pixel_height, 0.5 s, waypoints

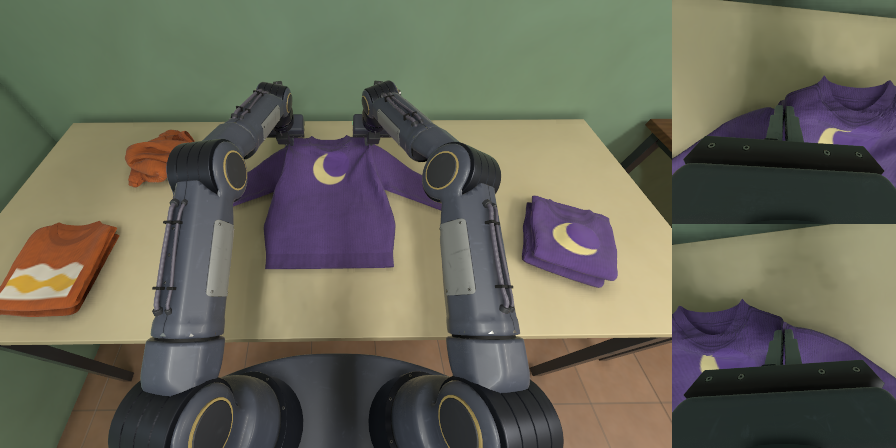R 101 591 730, 0 89 45, 100 0 0, 3. L -143 592 730, 0 89 45, 100 0 0, 4. Base. Head 0 54. Camera 680, 0 81 58, 100 0 0

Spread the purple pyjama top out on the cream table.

R372115180513500500498 L283116178514500500497 B500500500
